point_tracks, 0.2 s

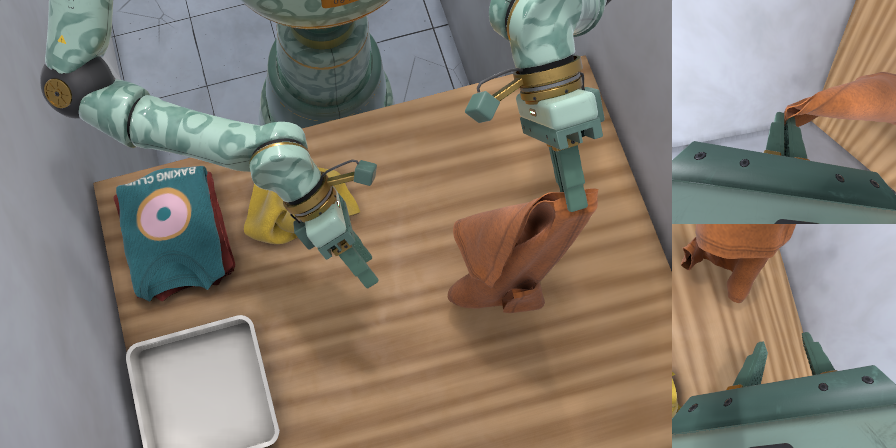R 41 60 1020, 55 70 46, 10 49 -87, 50. L 264 -29 804, 28 92 28, -9 -27 96, 3. Base. Camera 1302, -1 -25 -97
0: (316.5, 204.9, 0.964)
1: (360.8, 252.4, 1.050)
2: (367.6, 279.0, 0.989)
10: (551.0, 92.4, 0.769)
11: (568.5, 194.4, 0.814)
12: (576.7, 199.2, 0.793)
base: (0.000, 0.000, 0.000)

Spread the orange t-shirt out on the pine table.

10: (551.0, 92.3, 0.769)
11: (569.0, 194.5, 0.813)
12: (576.3, 198.8, 0.794)
